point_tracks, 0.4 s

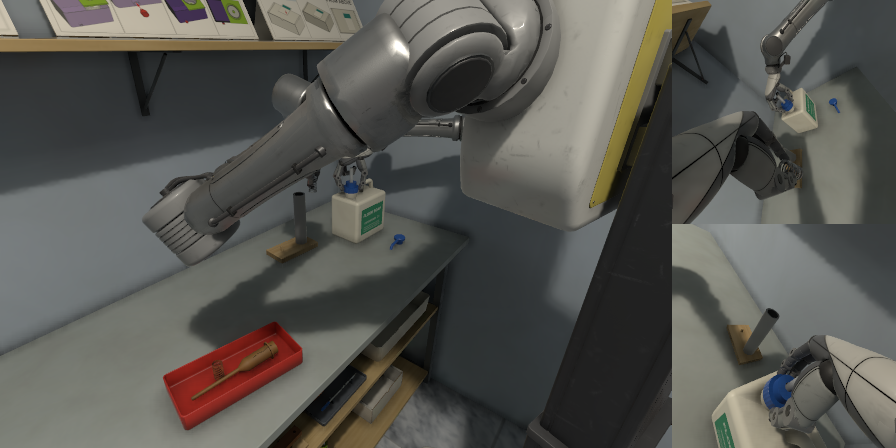R 52 -130 1252, 1 90 44, -99 -5 11, 44, tips 14 20 134, 26 80 135, 7 81 135, -10 44 70. L -58 -114 910, -10 88 46, -26 43 -87, 7, tips 16 -34 134, 17 -66 136, 7 -47 73, -11 -45 64. Base. Camera 629, 0 -90 -44
0: (350.7, 151.0, 1.199)
1: (359.5, 185.6, 1.248)
2: (340.9, 184.9, 1.255)
3: (0.014, 0.020, 0.134)
4: (0.026, 0.080, 0.135)
5: (0.007, 0.081, 0.135)
6: (-0.010, 0.044, 0.070)
10: (315.5, 129.6, 0.855)
11: (310.1, 179.1, 0.898)
12: (313.4, 175.7, 0.922)
13: (0.016, -0.034, 0.134)
14: (0.017, -0.066, 0.136)
15: (0.007, -0.047, 0.073)
16: (-0.011, -0.045, 0.064)
base: (0.000, 0.000, 0.000)

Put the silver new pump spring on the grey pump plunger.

0: (350.8, 150.8, 1.199)
1: (355.7, 186.6, 1.238)
2: (344.7, 183.7, 1.265)
3: (0.018, 0.063, 0.119)
4: (0.023, 0.057, 0.129)
5: (0.006, 0.058, 0.127)
6: (-0.010, 0.044, 0.065)
10: (315.4, 129.5, 0.855)
11: (310.5, 178.7, 0.901)
12: (313.0, 176.1, 0.919)
13: (0.017, -0.036, 0.133)
14: (0.017, -0.063, 0.135)
15: (0.007, -0.048, 0.073)
16: (-0.011, -0.045, 0.065)
